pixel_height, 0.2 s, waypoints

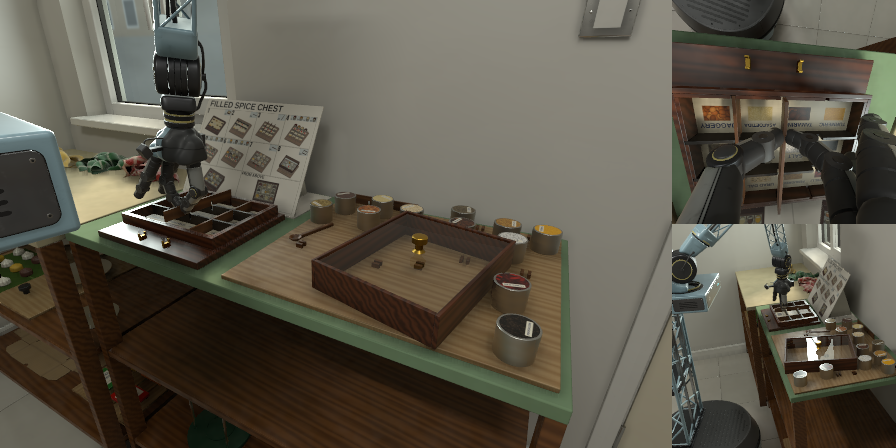R -349 304 820, -14 99 4, -87 -14 47, 0, tips 0 -11 175, 30 106 172, 0 10 177, -30 100 175. Base. Camera 381, 0 40 92, 100 0 0

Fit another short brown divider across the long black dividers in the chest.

R182203075501500500500t500528483i500503497m500457471r500500500
